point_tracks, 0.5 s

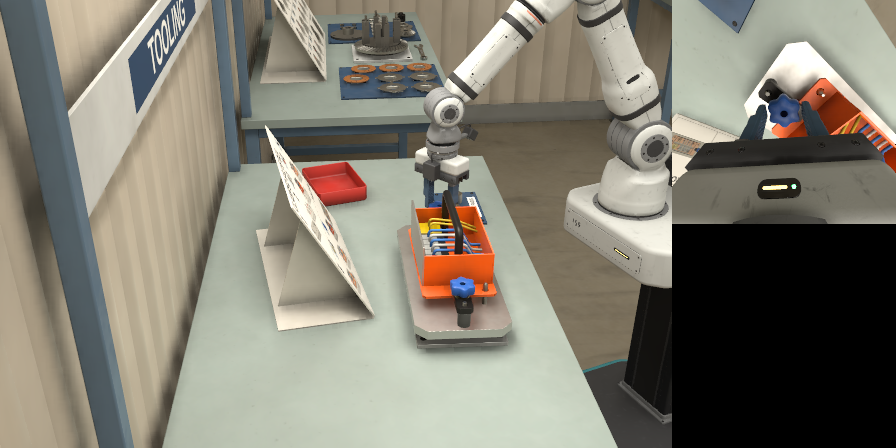R 226 -40 1727, 3 88 47, 71 31 -63, 50. Camera 905, -3 -88 -47
0: (441.2, 153.6, 1.671)
1: (426.7, 199.9, 1.749)
2: (452.1, 209.5, 1.705)

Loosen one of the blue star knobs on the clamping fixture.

0: (440.9, 153.7, 1.671)
1: (444.0, 198.3, 1.754)
2: (433.9, 211.6, 1.699)
